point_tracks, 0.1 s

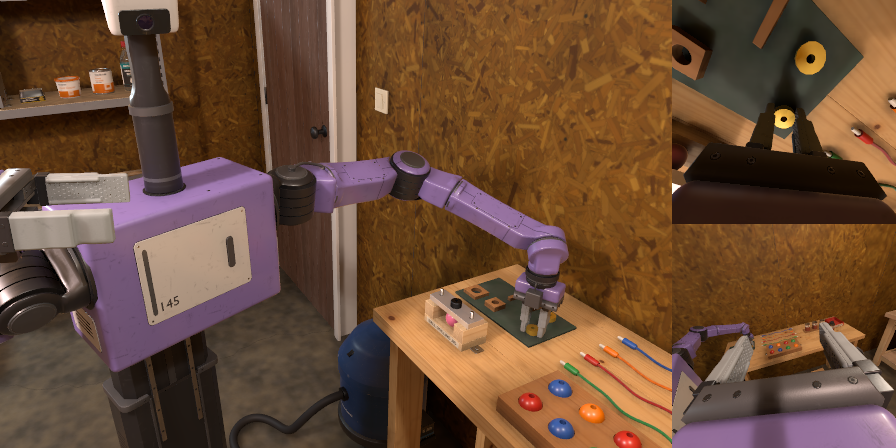R -210 -17 490, 97 -5 22, 22 36 -90, 94. L 451 237 1218, 2 91 42, 79 24 -56, 27. Base. Camera 757, -2 -91 -42
0: (-40.5, 209.9, 0.463)
1: (116.2, 185.9, 0.541)
2: (95.8, 227.5, 0.438)
10: (539.8, 281.3, 1.167)
11: (542.8, 330.2, 1.204)
12: (522.2, 322.9, 1.231)
base: (0.000, 0.000, 0.000)

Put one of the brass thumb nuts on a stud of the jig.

0: (-40.7, 210.0, 0.463)
1: (116.1, 186.0, 0.541)
2: (95.6, 227.6, 0.438)
10: (539.8, 281.0, 1.167)
11: (536.9, 327.8, 1.212)
12: (528.1, 324.7, 1.223)
